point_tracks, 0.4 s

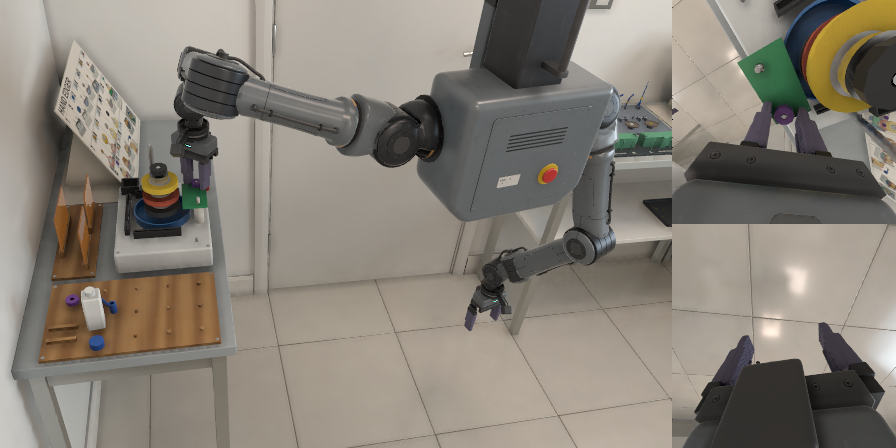R 457 302 1968, -8 79 61, 87 -24 43, 94. L -328 -103 1479, -9 79 61, -91 -31 27, 35. Base. Camera 1777, 8 -79 -61
0: (489.6, 291.7, 1.895)
1: (466.5, 325.0, 1.944)
2: (494.5, 313.7, 1.993)
10: (193.0, 135.0, 1.405)
11: (185.8, 176.1, 1.486)
12: (205.6, 182.8, 1.471)
base: (0.000, 0.000, 0.000)

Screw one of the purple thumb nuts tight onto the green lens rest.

0: (489.7, 291.8, 1.895)
1: (466.6, 325.0, 1.943)
2: (494.6, 313.8, 1.992)
10: (193.1, 134.7, 1.405)
11: (184.4, 181.9, 1.466)
12: (206.6, 176.7, 1.491)
